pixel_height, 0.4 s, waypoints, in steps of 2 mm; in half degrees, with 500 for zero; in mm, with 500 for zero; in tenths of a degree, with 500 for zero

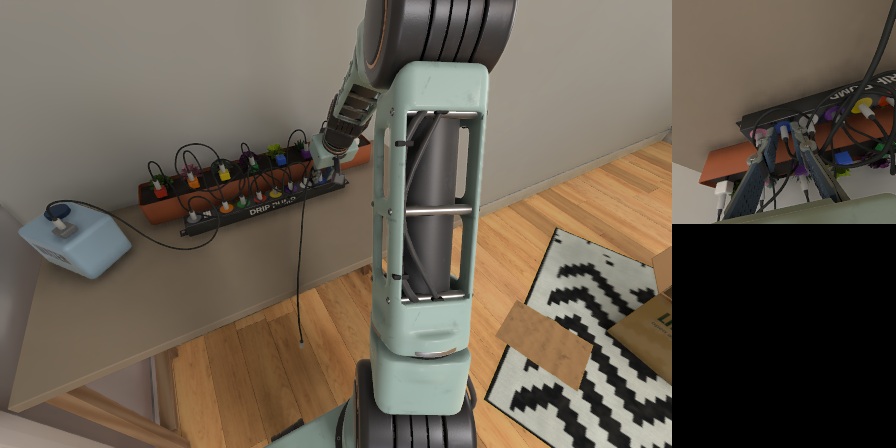R -40 503 685, -22 85 48, -91 0 -42, 24. Base. Camera 1348, 0 71 70, 100 0 0

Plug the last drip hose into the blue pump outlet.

R323165445500500500501 B500500500
